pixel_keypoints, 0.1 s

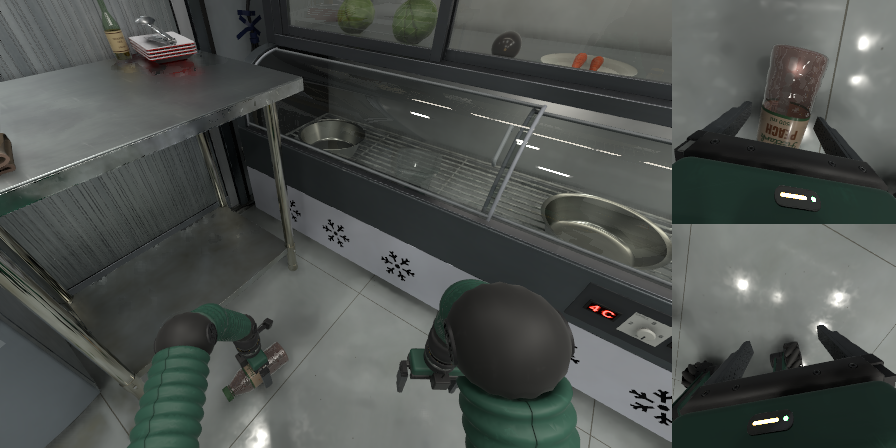R 212 385 730, 0 74 67, 100 1 -1, 110. L -253 474 1003, 0 74 67, 67 50 -55, 107. Base. Camera 1067, 0 -74 -67

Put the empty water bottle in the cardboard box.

R599707500 L415689501430730512415700490 B500500500
